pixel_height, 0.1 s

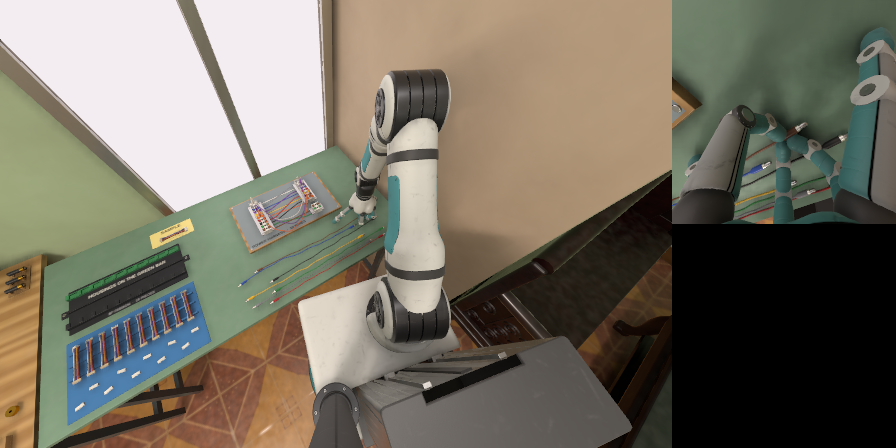R 104 833 549, 0 100 0, 54 0 -84, 4, tips 0 -10 132, 108 -35 133, 7 9 132, -6 7 132, -109 -35 133. Base. Camera 832, 0 85 52, 100 0 0

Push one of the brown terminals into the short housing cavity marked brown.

R359216000500500500496t500503499i495502504m498498499r502499499l505502504 B500500500
